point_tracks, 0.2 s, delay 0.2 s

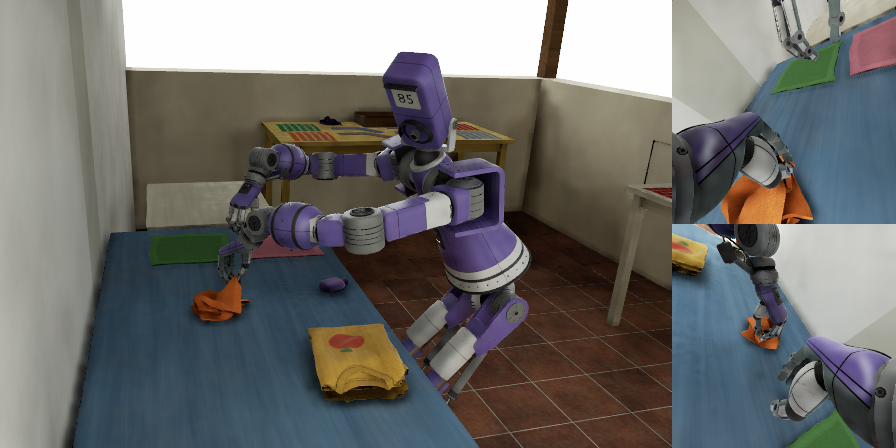R -270 14 1820, -4 94 33, -50 26 -83, 30, tips 15 25 124, 21 69 126, 4 69 125, -12 70 122. L -275 150 1672, -5 94 33, 85 21 -48, 0, tips 16 -43 122, 21 -57 125, 4 -58 125, -12 -54 122. Base. Camera 1560, 5 -94 -32
0: (245.4, 189.5, 1.781)
1: (250.7, 225.5, 1.841)
2: (240.5, 230.0, 1.799)
3: (0.015, 0.025, 0.124)
4: (0.021, 0.069, 0.126)
5: (0.004, 0.069, 0.125)
6: (-0.012, 0.070, 0.122)
10: (235.5, 236.5, 1.633)
11: (238.6, 277.9, 1.667)
12: (233.0, 276.1, 1.677)
13: (0.016, -0.043, 0.122)
14: (0.021, -0.057, 0.125)
15: (0.004, -0.058, 0.125)
16: (-0.012, -0.054, 0.122)
base: (0.000, 0.000, 0.000)

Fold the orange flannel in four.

0: (247.7, 190.7, 1.771)
1: (253.0, 227.0, 1.831)
2: (242.9, 231.5, 1.789)
3: (0.015, 0.024, 0.124)
4: (0.021, 0.070, 0.126)
10: (234.7, 222.0, 1.599)
11: (238.3, 264.6, 1.633)
12: (232.6, 262.9, 1.643)
13: (0.018, -0.063, 0.112)
14: (0.021, -0.043, 0.119)
15: (0.004, -0.051, 0.122)
